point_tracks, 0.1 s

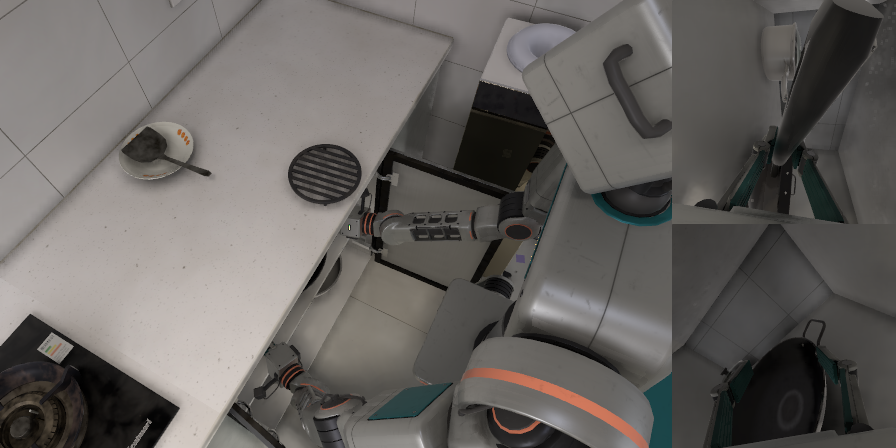R -81 -31 1395, -92 -16 35, 38 -36 85, 100. L -236 281 1273, -66 -53 53, 2 -72 -70, 22. Camera 1333, -3 -51 -86
0: (345.3, 218.8, 1.353)
1: (298.8, 219.7, 1.344)
2: (316.2, 206.1, 1.446)
10: (274.7, 356.2, 1.210)
11: (247.6, 321.8, 1.258)
12: (249.3, 330.6, 1.288)

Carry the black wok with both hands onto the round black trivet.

0: (336.9, 215.2, 1.386)
1: (292.0, 218.5, 1.391)
2: (312.1, 207.4, 1.492)
10: (274.7, 356.2, 1.209)
11: (248.0, 324.2, 1.265)
12: (248.7, 328.3, 1.279)
